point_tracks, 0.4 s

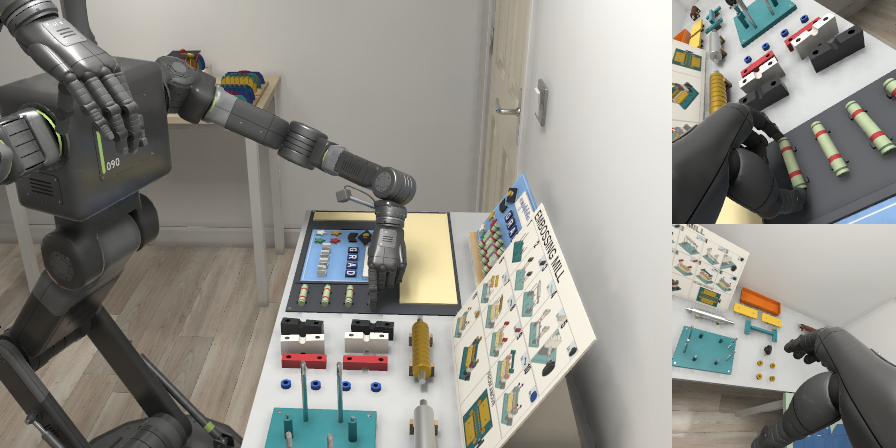R -287 -111 909, 2 90 44, 89 18 -41, 96, tips 15 -12 123, 21 106 124, 4 106 125, -13 107 122, -28 104 102. L 77 140 1543, -10 89 45, 8 -44 89, 38, tips 15 -12 125, 14 -87 125, 6 -45 63, -10 -42 56, -22 -41 51. Base. Camera 818, -2 -90 -44
0: (80.8, 30.4, 0.856)
1: (61.7, 124.6, 0.933)
2: (135.1, 137.5, 0.886)
3: (0.015, -0.012, 0.123)
4: (0.021, 0.106, 0.124)
5: (0.004, 0.106, 0.125)
6: (-0.013, 0.107, 0.122)
7: (-0.028, 0.104, 0.102)
10: (379.9, 239.9, 1.490)
11: (373.1, 284.0, 1.570)
12: (372.1, 298.9, 1.517)
13: (0.015, -0.012, 0.125)
14: (0.014, -0.087, 0.125)
15: (0.006, -0.045, 0.063)
16: (-0.010, -0.042, 0.056)
17: (-0.022, -0.041, 0.051)
base: (0.000, 0.000, 0.000)

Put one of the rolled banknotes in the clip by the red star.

0: (81.0, 30.4, 0.857)
1: (61.8, 124.6, 0.933)
2: (135.2, 137.5, 0.885)
10: (379.6, 231.2, 1.483)
11: (372.3, 277.9, 1.556)
12: (372.1, 288.7, 1.518)
13: (0.017, -0.042, 0.118)
14: (0.017, -0.056, 0.121)
16: (-0.010, -0.043, 0.056)
17: (-0.022, -0.042, 0.050)
